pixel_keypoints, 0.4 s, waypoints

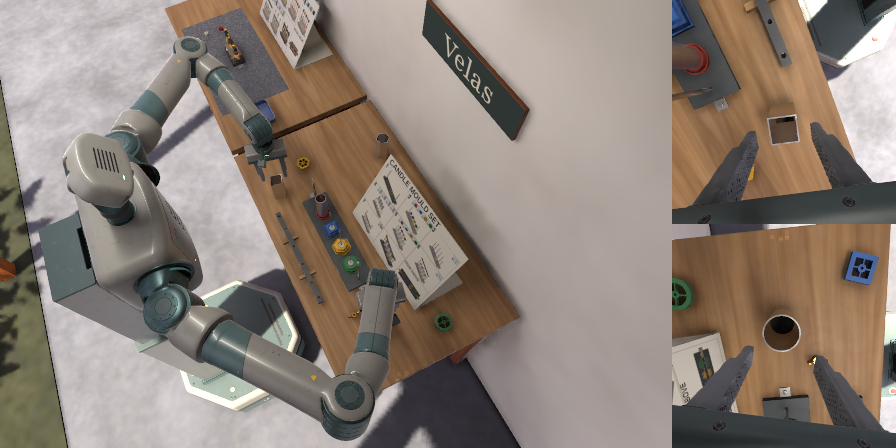R 131 262 1375, 6 44 90, -98 21 -4, 78. L -220 -174 1610, 6 44 89, -98 20 -3, 68. Base. Camera 2335, -6 -45 -89

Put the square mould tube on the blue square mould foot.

R548624491562636491530646491 L431396500 B500500500
